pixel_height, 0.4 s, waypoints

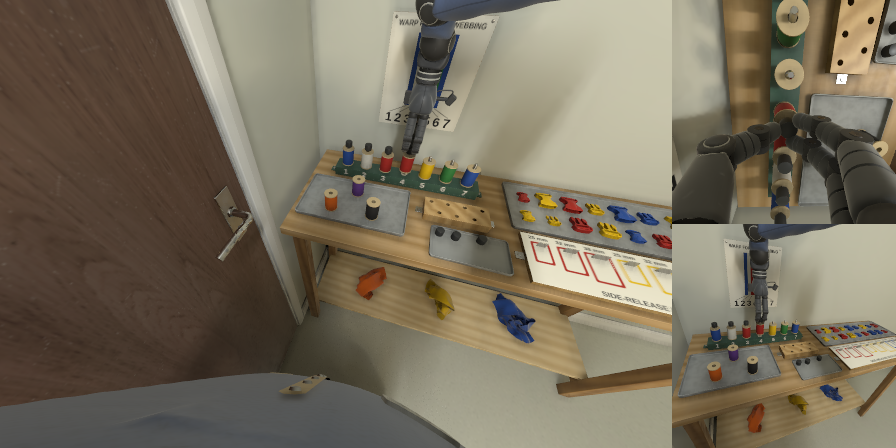R 238 400 676, -1 100 -5, -30 -5 -95, 9, tips 0 -15 175, 15 20 178, -15 13 177. Base. Camera 542, 0 76 65, 100 0 0

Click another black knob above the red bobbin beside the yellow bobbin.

R409147131500500500503t500498500i500502500m500502500 B500500500
